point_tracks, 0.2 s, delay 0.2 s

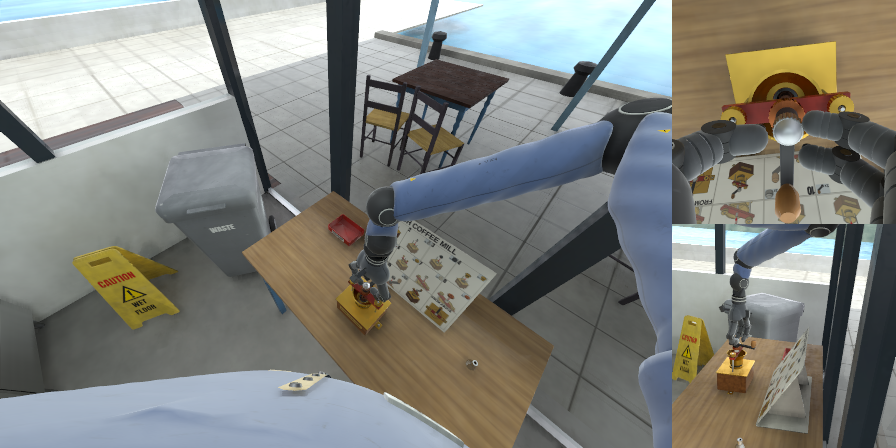R 107 206 798, -1 64 77, -56 -64 52, 25, tips 0 -24 158, 15 24 160, -15 23 160. Camera 954, 0 -64 -77
0: (372.0, 267.3, 0.706)
1: (371.8, 290.7, 0.786)
2: (363.1, 280.1, 0.810)
3: (0.000, -0.024, 0.158)
4: (0.015, 0.024, 0.160)
5: (-0.015, 0.023, 0.160)

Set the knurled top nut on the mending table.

0: (370.2, 268.2, 0.704)
1: (368.6, 292.4, 0.783)
2: (363.1, 280.1, 0.810)
3: (0.000, -0.025, 0.159)
5: (-0.015, 0.024, 0.160)
